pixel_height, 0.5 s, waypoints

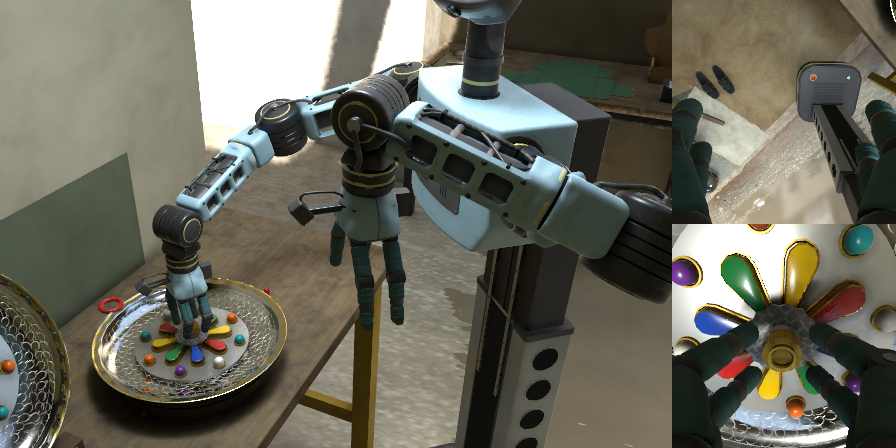R -279 813 1011, 0 100 0, -55 0 83, 35, tips 19 -25 131, 19 26 131, -19 25 131, -19 -26 131. L 39 462 653, 0 100 0, -27 0 96, 112, tips 19 66 131, 19 -66 131, -19 -66 131, -19 66 131. Base. Camera 919, 0 50 87, 100 -1 0

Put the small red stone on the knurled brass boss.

R209285148493492509499t500500500i500500500m500500500r500500500 L364282457500500500500 B500500500
